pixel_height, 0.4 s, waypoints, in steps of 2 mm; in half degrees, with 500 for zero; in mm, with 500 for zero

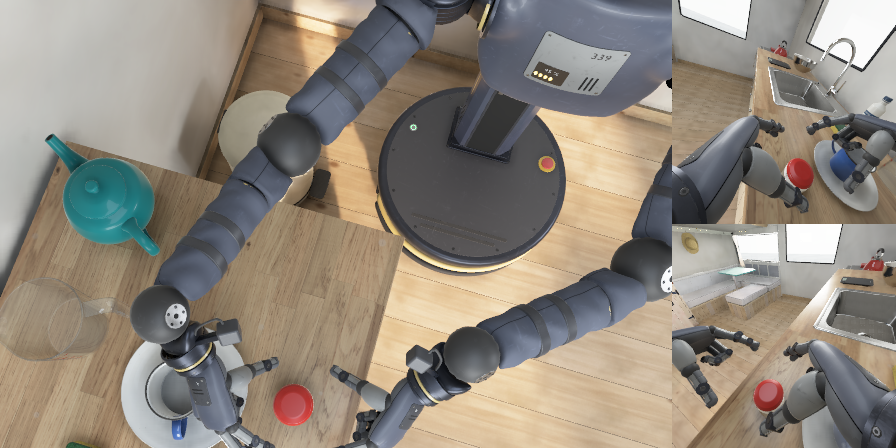R -90 962 -27, 61 79 -5, -7 0 -100, 96, tips 15 -12 123, 23 106 124, 6 106 125, -10 40 66, -21 39 60. L 2 965 -39, -83 55 12, 14 -1 99, 96, tips 15 12 123, 23 -106 124, 6 -106 125, -10 -40 67, -21 -39 60. Camera 1990, 1 97 24, 100 -1 0

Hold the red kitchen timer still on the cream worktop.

R267404514t500500500i500500500m500500500r500500500l500500500 L331412493t500500500i499500500m500500500r500500500l500500500
